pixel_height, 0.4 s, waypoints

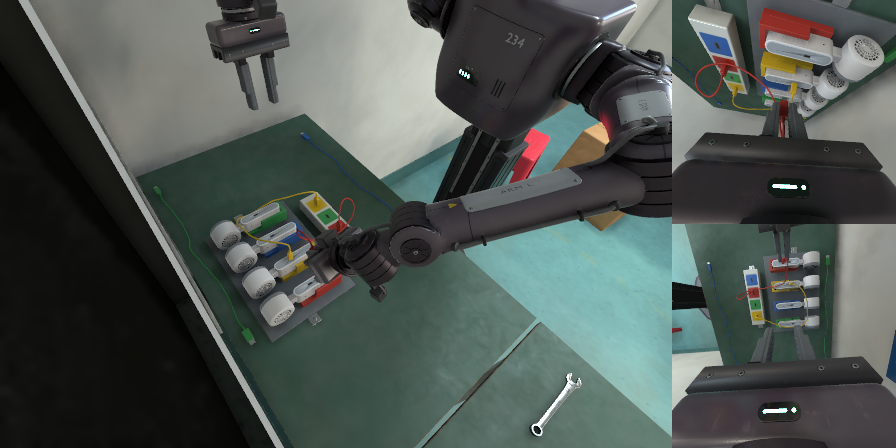R -103 332 524, 14 97 -18, -79 0 -61, 29. L 1 581 377, -41 75 52, -72 8 -69, 11. Base. Camera 734, 6 79 61, 100 -7 0

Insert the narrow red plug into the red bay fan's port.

R262097402500500500500 L311273117493512507489 B500500500
